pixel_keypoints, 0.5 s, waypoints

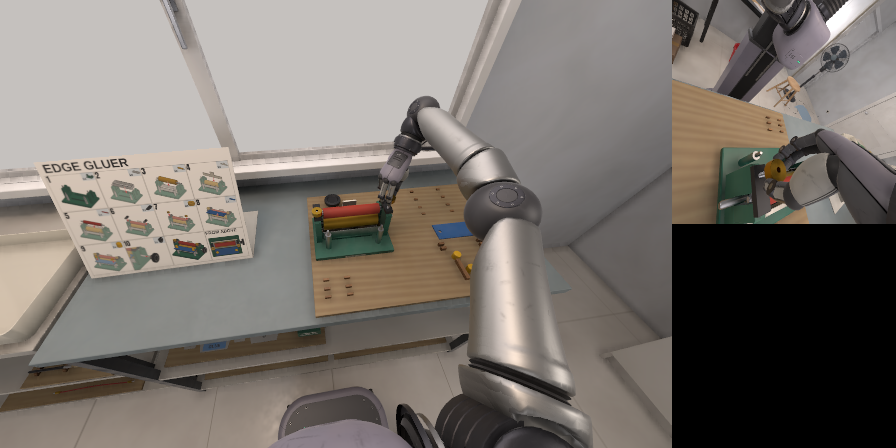R 141 -69 579, 0 66 75, -65 57 -50, 19, tips 13 24 104, 20 57 105, 5 55 105, -8 36 47. Base. Head -8 49. Camera 1330, 0 -66 -75

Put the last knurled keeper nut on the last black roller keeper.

R562403511555459503550466516t500510497i499494499m500495498r500499501 B500500500
